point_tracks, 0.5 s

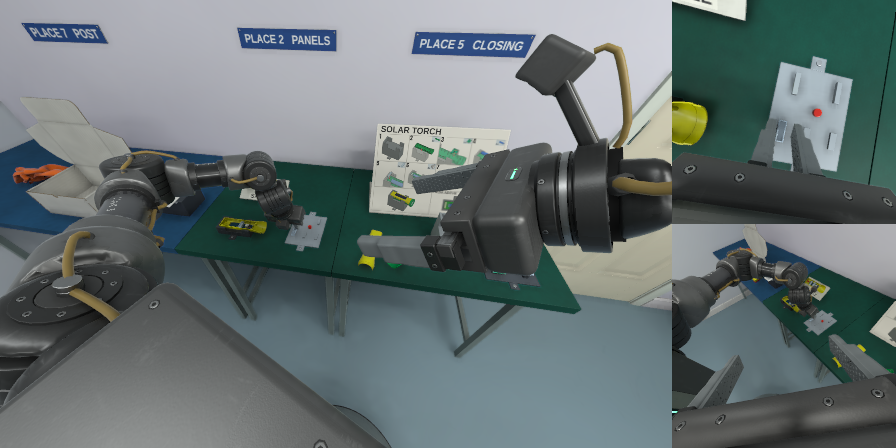R 72 -14 261, -63 2 78, 62 -58 52, 110. L -147 3 808, 7 35 93, 98 13 -12, 20. Camera 1424, 0 -70 -71
0: (542.6, 199.9, 0.168)
1: (367.9, 248.4, 0.227)
2: (424.8, 181.7, 0.295)
10: (282.1, 209.7, 0.696)
11: (297.6, 224.7, 0.805)
12: (286.3, 223.2, 0.810)

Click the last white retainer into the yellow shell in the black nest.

0: (542.4, 199.9, 0.168)
1: (367.7, 248.4, 0.227)
2: (424.6, 181.7, 0.295)
10: (282.9, 214.3, 0.710)
11: (298.1, 228.4, 0.819)
12: (287.0, 226.9, 0.824)
